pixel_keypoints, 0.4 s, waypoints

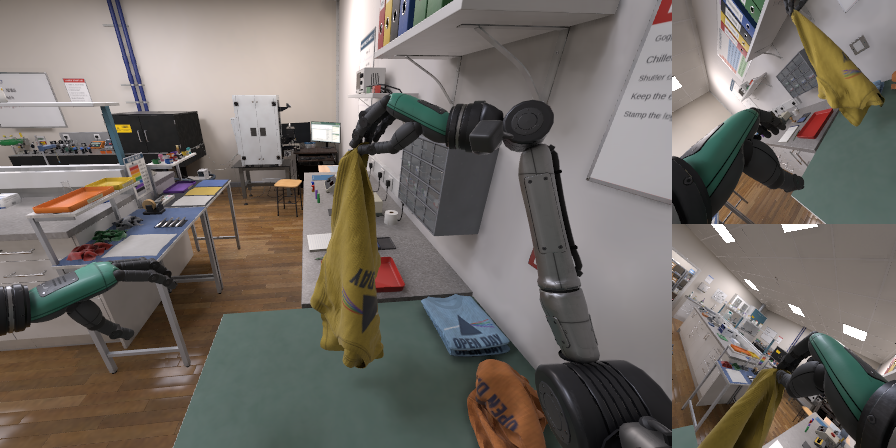R 44 -126 447, -66 39 64, -53 -85 -2, 0, tips 16 45 121, 18 60 127, 4 59 126, -13 51 121, -28 53 110. L -315 138 452, 36 55 75, -52 79 -33, 80, tips 15 1 125, 21 -94 125, 4 -94 125, -13 -95 122, -27 -92 108. Base. Head -5 25. Camera 1548, 0 -91 -42

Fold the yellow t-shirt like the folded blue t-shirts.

R589316501524399468518383463t503522489i502479492m500491495r500500500l500500500 L233578499290660501332585497t500500500i500500500m500500500r500500500l499497499 B500500500 E500501
